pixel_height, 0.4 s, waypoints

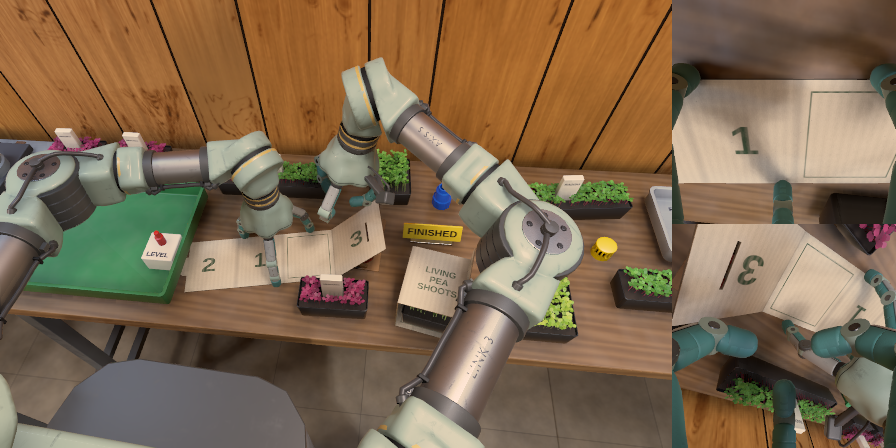R -32 632 492, -24 97 -2, -97 -24 -7, 42, tips 0 -29 133, 25 15 132, -25 14 133. L -154 744 480, 0 100 0, 83 0 56, 134, tips 0 75 149, 64 -36 149, -65 -39 148. Base. Camera 759, -4 82 58, 100 5 0

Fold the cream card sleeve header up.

R336202126500500500501t500499501i500500500m499500500 L276249012501484500497t500500499i500500500m501502501 B500500500
